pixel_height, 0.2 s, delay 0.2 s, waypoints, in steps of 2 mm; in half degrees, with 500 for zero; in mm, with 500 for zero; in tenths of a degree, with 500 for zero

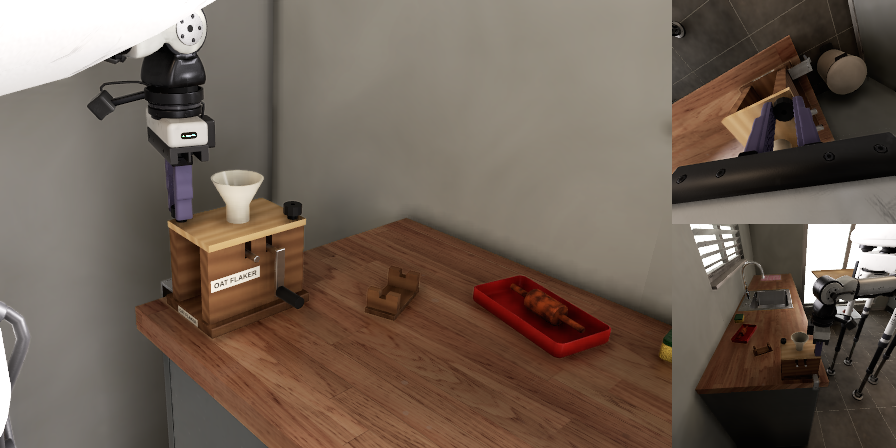R -187 303 775, 0 100 -1, -47 1 88, 22. Base. Camera 1261, 2 38 92, 100 -5 0

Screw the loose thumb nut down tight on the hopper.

R179206478500588500478 B500500500
